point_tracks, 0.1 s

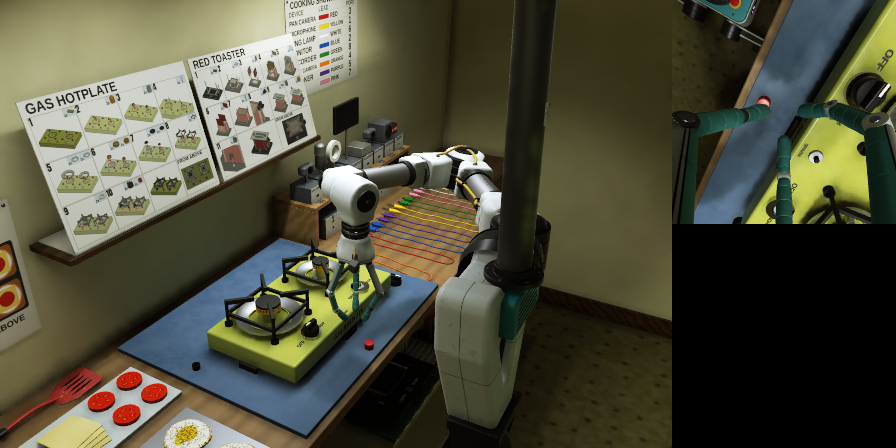R 43 201 1398, 1 89 45, -83 -24 50, 34, tips 0 -24 200, 21 12 200, -20 12 199. Base. Camera 914, -1 -90 -44
0: (354.4, 266.3, 1.344)
1: (364.5, 315.8, 1.385)
2: (344.2, 308.4, 1.412)
3: (0.000, -0.024, 0.200)
4: (0.021, 0.012, 0.200)
5: (-0.020, 0.012, 0.199)
base: (0.000, 0.000, 0.000)

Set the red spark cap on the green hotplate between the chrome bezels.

0: (368.6, 282.1, 1.369)
1: (378.0, 330.5, 1.409)
2: (358.0, 322.8, 1.436)
5: (-0.020, 0.011, 0.199)
